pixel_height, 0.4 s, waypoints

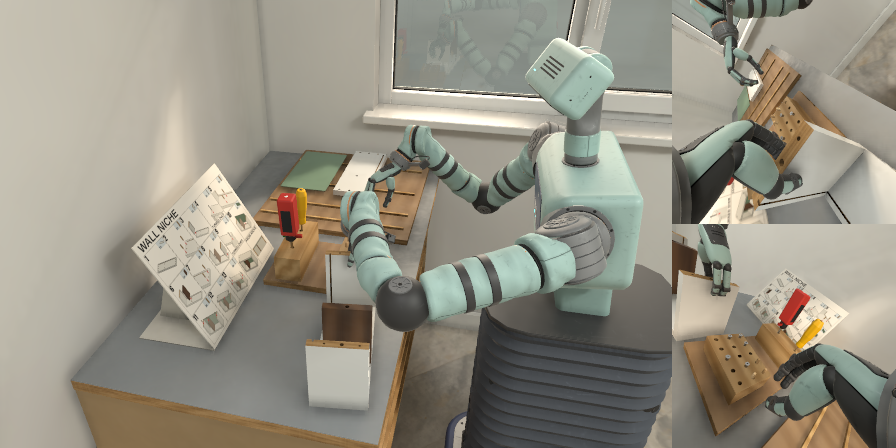R 106 755 1328, -7 97 -25, -98 -11 -16, 20, tips 12 23 104, 20 56 105, 5 56 105. L 23 762 1077, -22 97 -7, -10 -9 -99, 16, tips 11 -22 104, 18 -50 104, 6 -50 105. Base. Camera 912, -1 52 85, 100 2 0

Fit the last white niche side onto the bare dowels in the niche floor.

R379203158500500500501t500500500i500500500m500500499 L351257152500500500520t501507500i501487501m500487501 B500500500
